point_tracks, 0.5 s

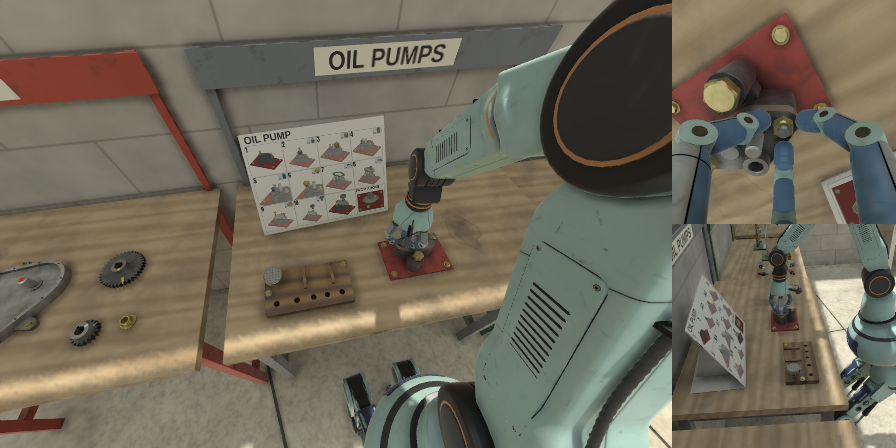R 186 43 663, 0 61 79, -65 -61 46, 25, tips 0 -21 146, 18 10 146, -17 10 146. Base. Camera 633, 0 -61 -79
0: (413.6, 210.4, 0.568)
1: (408.8, 243.8, 0.653)
2: (396.1, 233.4, 0.674)
3: (0.000, -0.021, 0.146)
4: (0.018, 0.010, 0.146)
5: (-0.017, 0.010, 0.146)
base: (0.000, 0.000, 0.000)

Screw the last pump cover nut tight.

0: (413.7, 210.4, 0.568)
1: (407.1, 240.0, 0.660)
2: (397.6, 237.0, 0.666)
3: (0.000, -0.011, 0.143)
4: (0.006, 0.004, 0.142)
5: (-0.006, 0.004, 0.142)
